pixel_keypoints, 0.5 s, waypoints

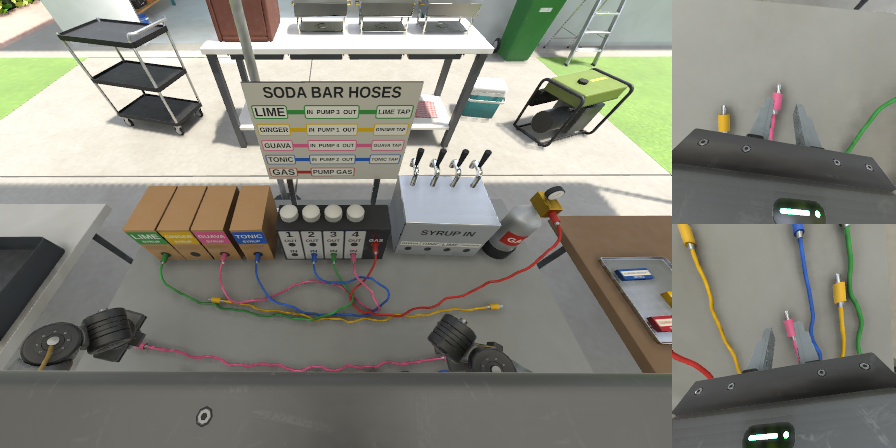R 327 350 675, 40 53 75, 2 81 -58, 28. L -577 323 692, -41 46 79, 20 -80 57, 28. Base. Head 0 54. Camera 823, 0 -58 -81

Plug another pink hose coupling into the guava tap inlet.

R618683503617680500623709500 L283667504300660501288688501 B500500500
